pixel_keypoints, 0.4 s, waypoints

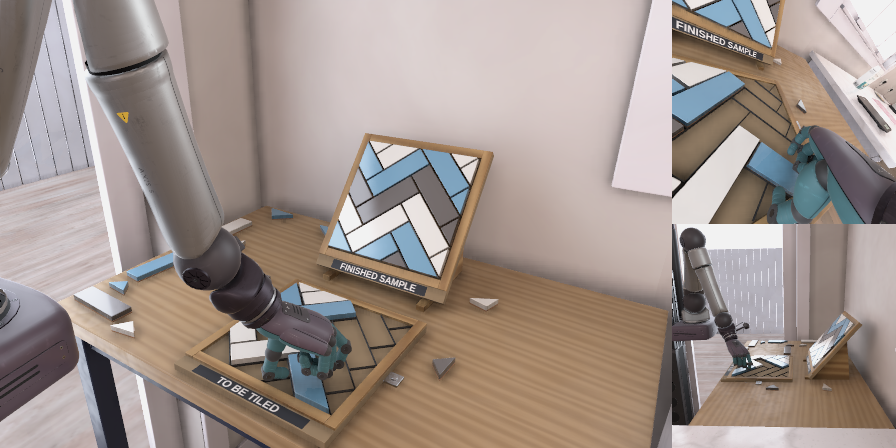R -41 213 716, 0 92 40, 98 -8 18, 31, tips 16 15 107, 16 78 107, 7 44 74, -10 40 65, -21 39 59. Base. Camera 501, 0 -92 -40

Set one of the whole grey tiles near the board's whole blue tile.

R431521659422627642447616655t499500500i500500500m500500500r500500500l500500500 B500500500
